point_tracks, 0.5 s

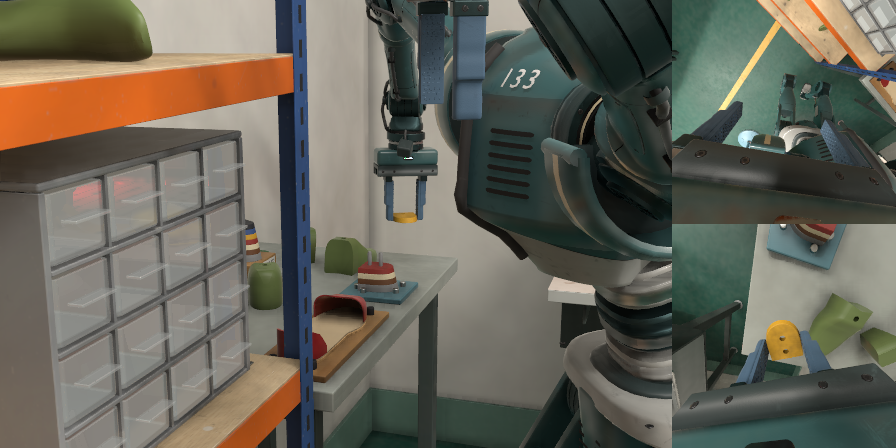R 127 -20 1685, 0 98 21, -99 3 -14, 45. L 88 -101 717, 1 97 23, -11 -23 97, 110. Base. Camera 460, -1 -98 -22
0: (404.7, 148.0, 1.659)
1: (420.6, 211.8, 1.689)
2: (386.3, 212.8, 1.680)
10: (449.0, -63.9, 0.690)
11: (429.0, 88.2, 0.780)
12: (467.6, 102.9, 0.654)
base: (0.000, 0.000, 0.000)

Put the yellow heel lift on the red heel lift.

0: (369.7, 154.2, 1.575)
1: (378.5, 219.3, 1.620)
2: (360.0, 224.2, 1.581)
10: (448.7, -63.6, 0.689)
11: (428.7, 88.5, 0.779)
12: (467.3, 103.4, 0.654)
